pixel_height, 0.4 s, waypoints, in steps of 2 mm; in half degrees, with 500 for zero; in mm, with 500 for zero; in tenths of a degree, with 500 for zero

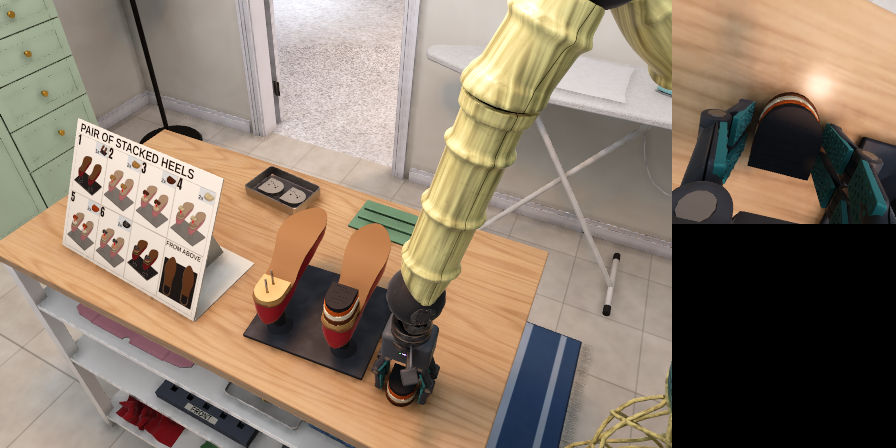R 111 813 491, 0 100 0, -92 0 40, 66. Base. Camera 1693, -1 67 74, 100 1 0

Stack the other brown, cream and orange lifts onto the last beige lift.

R403379440500500500480 B500500500
